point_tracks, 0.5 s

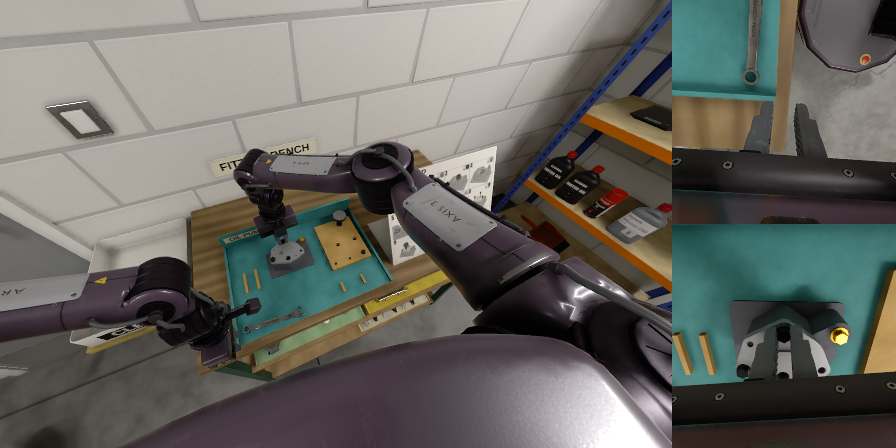R -172 51 717, 0 61 79, 88 -37 29, 11. L -240 279 531, 0 61 79, 37 74 -56, 20. Base. Camera 1489, 0 -61 -79
0: (273.2, 214.9, 0.622)
1: (276.7, 240.8, 0.713)
2: (286.1, 236.9, 0.722)
10: (211.6, 329.2, 0.435)
11: (234.6, 349.8, 0.519)
12: (232.7, 332.4, 0.542)
base: (0.000, 0.000, 0.000)

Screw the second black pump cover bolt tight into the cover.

0: (272.8, 214.8, 0.622)
1: (273.8, 240.6, 0.713)
2: (288.3, 236.9, 0.722)
10: (211.6, 329.3, 0.435)
11: (234.6, 349.9, 0.519)
12: (232.7, 332.5, 0.542)
